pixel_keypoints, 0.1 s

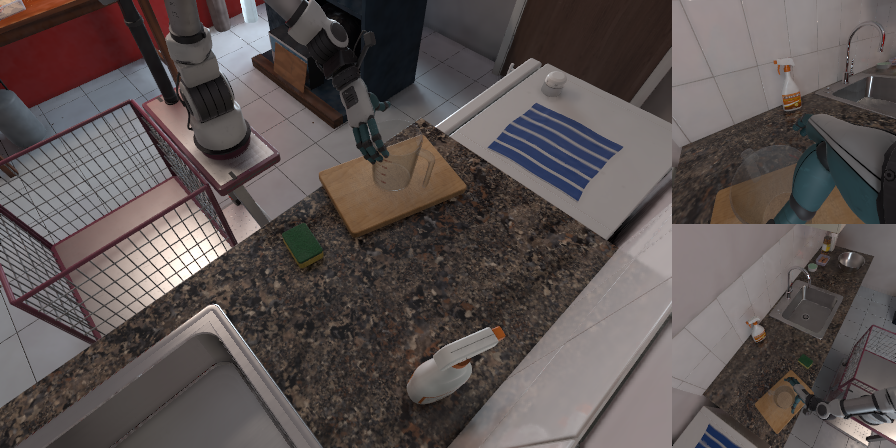R 122 -211 878, 69 46 55, -12 83 -54, 96, tips 15 -37 107, 21 130 107, 4 131 108, -13 131 104. Camera 801, -4 -55 -83

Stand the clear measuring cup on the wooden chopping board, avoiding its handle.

R507294472545321475541374473t500500500i500501500m500499500r500500500
